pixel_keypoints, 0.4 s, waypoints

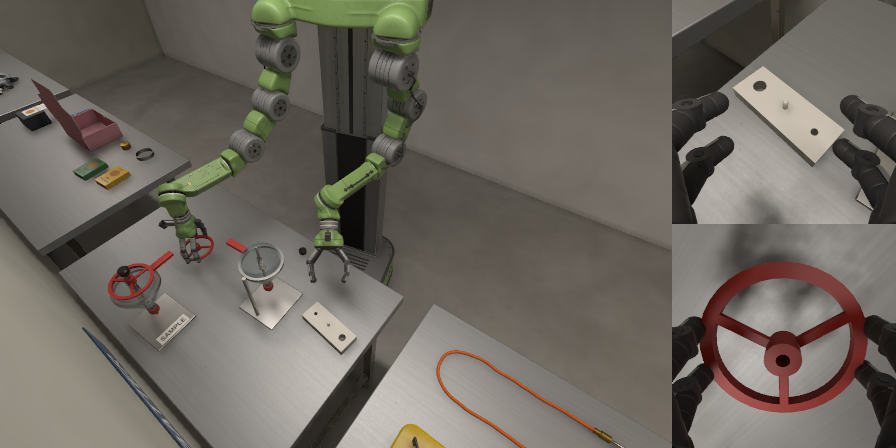R -517 83 1323, 3 69 72, -6 -72 69, 109, tips 20 -62 148, 18 62 147, -18 61 147, -18 -63 147. L -22 170 1112, 0 99 -15, -100 1 4, 78, tips 19 47 147, 18 -47 147, -18 -47 147, -18 47 147. Base. Camera 1073, -4 -68 -73

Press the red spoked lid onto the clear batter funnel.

R347463392356520400362484399t498554494i500421479m500423479r500580479 L492522501t500500500i500500500m500501500r500500500 B500500500
